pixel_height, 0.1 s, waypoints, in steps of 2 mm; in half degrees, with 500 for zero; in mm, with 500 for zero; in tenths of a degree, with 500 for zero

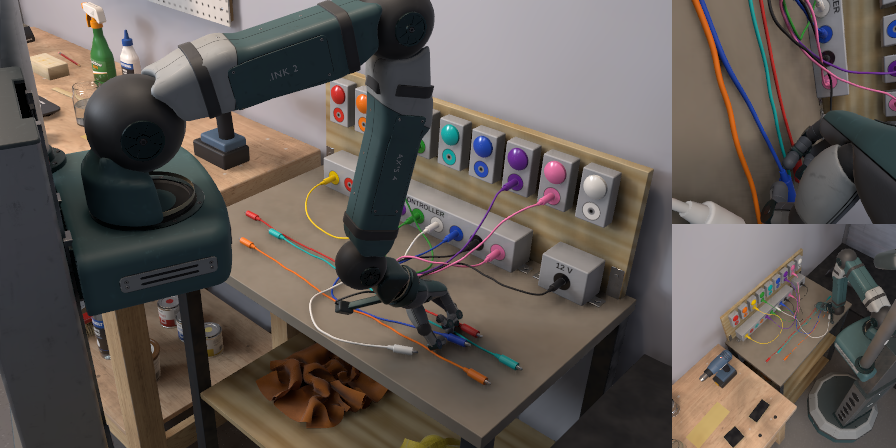R 181 796 975, 48 83 -29, 53 0 85, 8, tips 17 30 106, 18 63 107, 6 43 75. Base. Camera 1656, 0 51 86, 100 1 0

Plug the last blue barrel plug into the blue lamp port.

R449341429500500500501t500500500i500501500m500500500 B500500500
